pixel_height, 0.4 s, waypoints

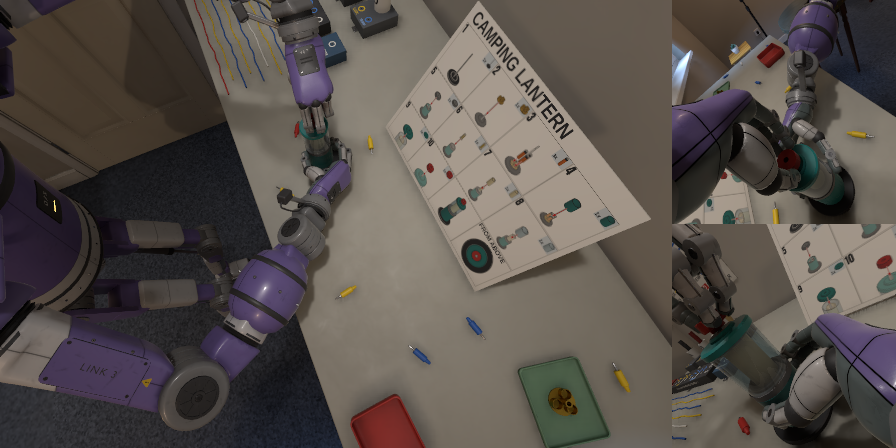R -83 628 383, -36 33 88, 93 0 38, 49, tips 16 14 124, 25 78 126, 7 78 126, -10 43 56. L -87 520 390, 0 100 0, -27 0 96, 23, tips 15 -28 124, 24 -66 125, 6 -65 125, -10 -40 66. Base. Camera 681, -7 94 32, 100 8 0

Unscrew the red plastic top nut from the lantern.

R319150050500500500485t500527495i498486498m499485496r500499501 L311117160501463500480t502479493i498510497m500511495r500500498 B500500500
